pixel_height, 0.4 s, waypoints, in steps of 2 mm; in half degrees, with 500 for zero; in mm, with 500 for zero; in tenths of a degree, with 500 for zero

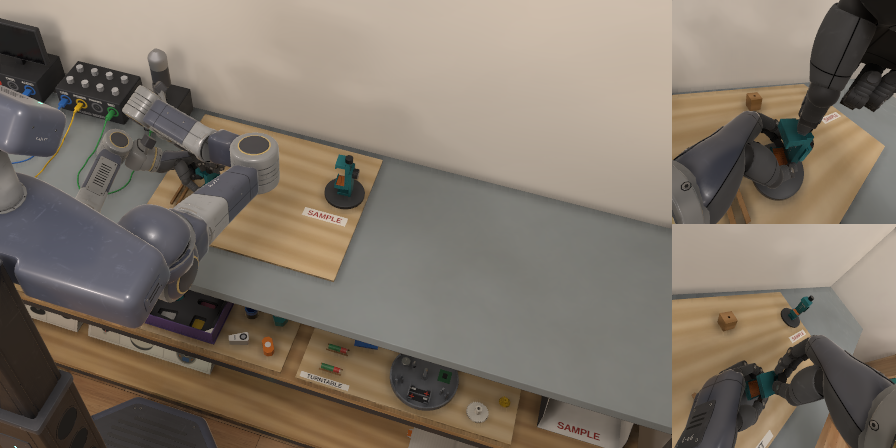R -254 1292 1204, 0 100 0, 99 0 16, 10, tips 16 34 125, 24 58 125, 6 61 126, -10 42 56, -22 42 51. L -259 1373 1208, 63 61 -48, -60 0 -80, 28, tips 16 -26 124, 24 -68 125, 6 -70 125, -10 -43 56, -22 -42 50. Base. Camera 2255, 2 78 63, 100 -3 0

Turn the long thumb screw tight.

R208165482500499500503t500498500i500502500m500502500r500500500l500500500 L209187440500500501485t500480494i498511497m500510496r500500500l501501501 B500500500
